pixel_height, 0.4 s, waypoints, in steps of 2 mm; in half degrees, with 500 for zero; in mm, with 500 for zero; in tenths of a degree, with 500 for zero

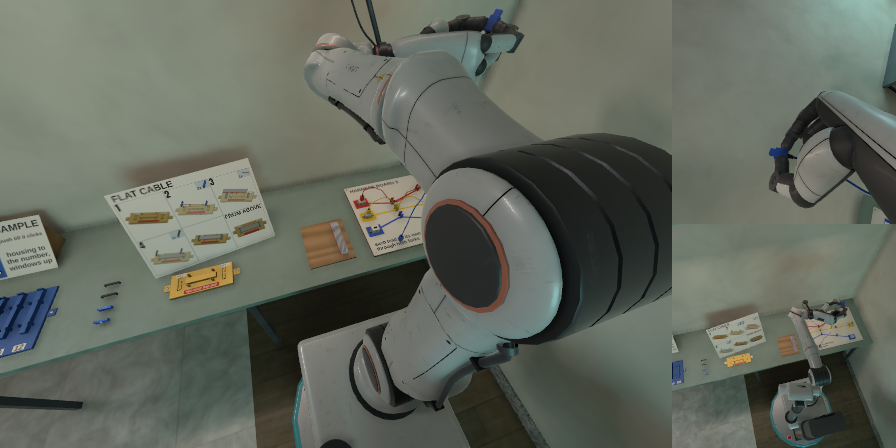R 274 125 535, 77 -10 63, 64 1 -77, 2, tips 25 49 155, 26 81 157, 9 64 89, -14 62 79, -31 59 72. Base. Camera 1580, 0 78 62, 100 0 0

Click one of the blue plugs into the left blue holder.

R493026728500500500498t501512495i502488494m500500500r500500500l501500500 B500500500
